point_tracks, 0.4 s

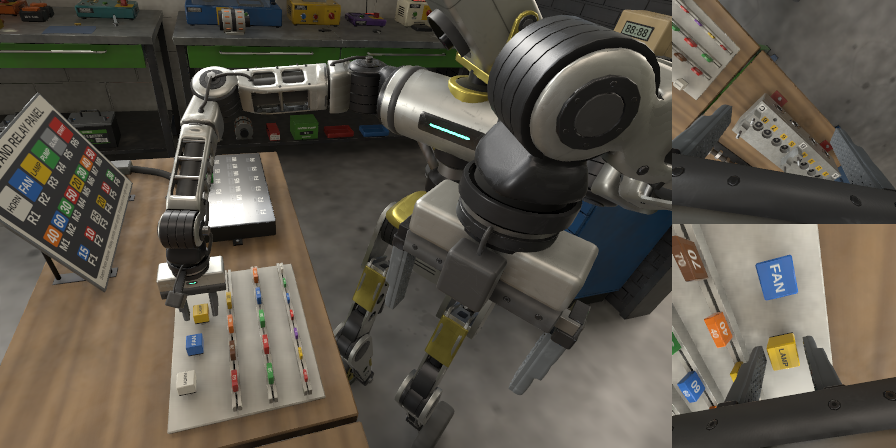R -267 172 746, -8 78 62, -96 11 -26, 42. L 102 93 326, -8 78 62, 75 45 -48, 110. Base. Camera 634, 8 -78 -62
0: (189.9, 266.9, 0.672)
1: (216.0, 307.4, 0.754)
2: (183.0, 312.7, 0.738)
10: (502.4, 221.3, 0.252)
11: (528.5, 379.2, 0.295)
12: (391.5, 289.7, 0.357)
base: (0.000, 0.000, 0.000)

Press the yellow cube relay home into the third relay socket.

0: (189.9, 266.9, 0.672)
1: (205.0, 309.2, 0.749)
2: (194.2, 310.9, 0.744)
